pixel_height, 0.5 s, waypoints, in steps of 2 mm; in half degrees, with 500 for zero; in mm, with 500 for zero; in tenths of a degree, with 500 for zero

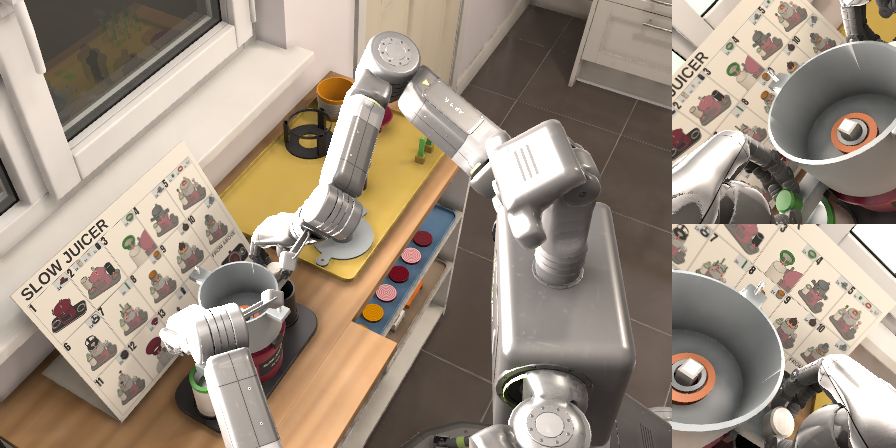R -102 999 806, -1 100 1, -87 -2 50, 20, tips 15 31 124, 24 66 125, 6 66 125, -10 43 56, -22 42 51. L -206 999 632, 0 100 0, 61 0 -79, 12, tips 15 -32 124, 24 -58 125, 5 -59 125, -10 -43 56, -22 -42 51. Base. Camera 1957, 0 74 68, 100 0 0

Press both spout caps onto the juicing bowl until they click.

R275270477500500500485t502522493i498489497m500488496r500500500l500500500 L205354477500500500488t505473489i497514494m500513494r500500500l501500500 B500500500
